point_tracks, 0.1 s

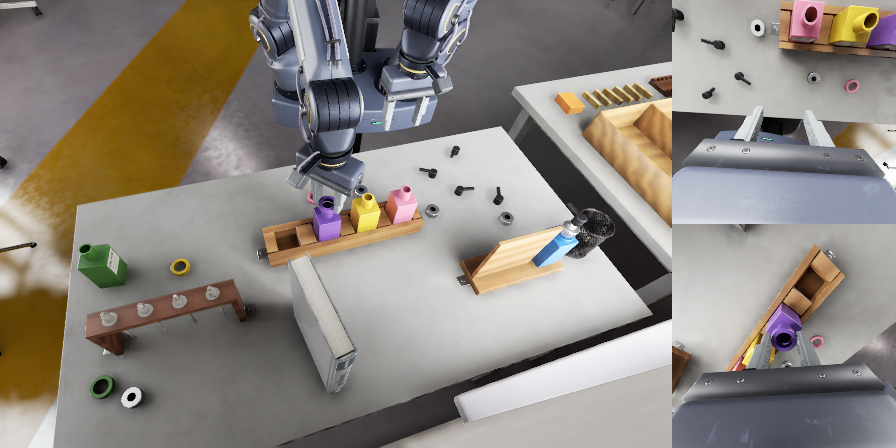R -15 -44 698, -5 56 83, -86 -44 24, 36. L 139 -219 764, -6 56 83, -96 20 -20, 59. Base. Camera 693, 5 -56 -83
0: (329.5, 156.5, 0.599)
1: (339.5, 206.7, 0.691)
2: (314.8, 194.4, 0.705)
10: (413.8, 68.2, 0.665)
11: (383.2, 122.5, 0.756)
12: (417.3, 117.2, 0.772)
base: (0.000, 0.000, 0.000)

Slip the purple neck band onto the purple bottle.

0: (329.3, 157.3, 0.600)
1: (337.8, 204.8, 0.696)
2: (315.9, 197.4, 0.703)
